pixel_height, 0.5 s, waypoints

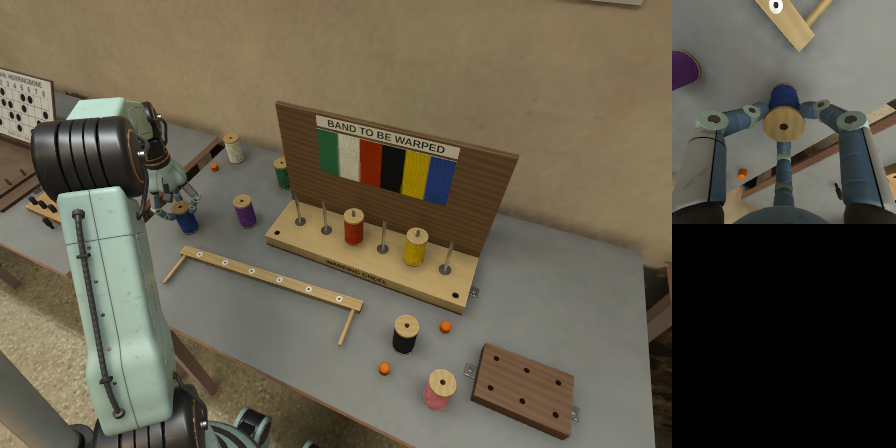R -422 674 667, 0 100 0, -99 0 12, 40, tips 0 -28 146, 24 14 146, -25 14 146. Base. Camera 753, -3 75 66, 100 4 0

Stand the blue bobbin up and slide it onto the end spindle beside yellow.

R194204107500500500485t500510496i487493495m513493495
